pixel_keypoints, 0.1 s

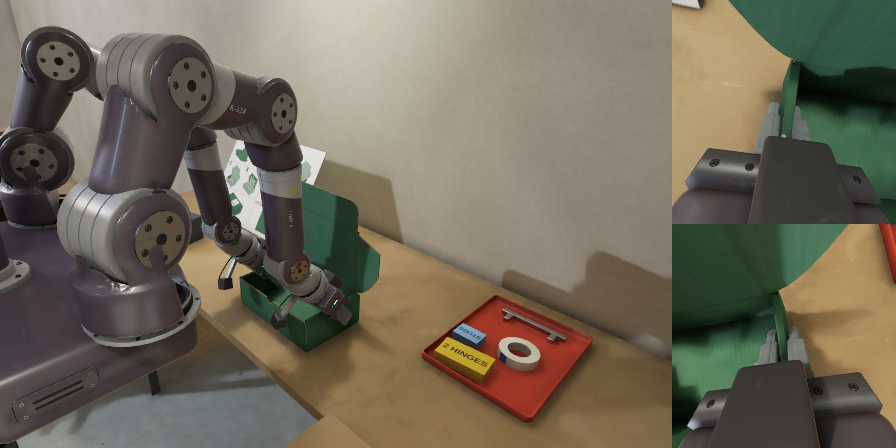R 10 190 921, 42 55 72, 69 31 -65, 14. L -144 135 1074, 43 58 70, 68 30 -67, 15. Base. Camera 1396, 2 -91 -41

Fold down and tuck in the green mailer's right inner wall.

R479599501501632498511641502 L412548503444588506437582501 B500500500
